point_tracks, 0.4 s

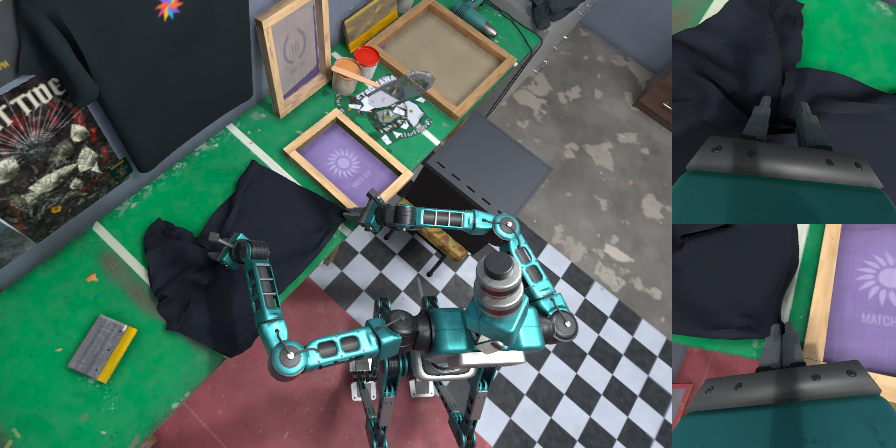R 43 -32 1402, -77 -4 64, 40 -82 42, 6. L -356 77 1298, -67 1 74, 45 -79 42, 38. Camera 1319, 14 -40 -91
0: (378.7, 214.2, 1.325)
1: (346.6, 216.3, 1.397)
2: (349.6, 209.9, 1.408)
10: (237.0, 250.1, 1.209)
11: (222.3, 240.8, 1.310)
12: (211.5, 256.5, 1.286)

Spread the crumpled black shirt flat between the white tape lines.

0: (378.7, 214.2, 1.325)
1: (346.6, 216.2, 1.397)
2: (349.6, 210.0, 1.408)
10: (238.4, 243.6, 1.151)
11: (222.9, 234.5, 1.252)
12: (211.6, 250.8, 1.228)
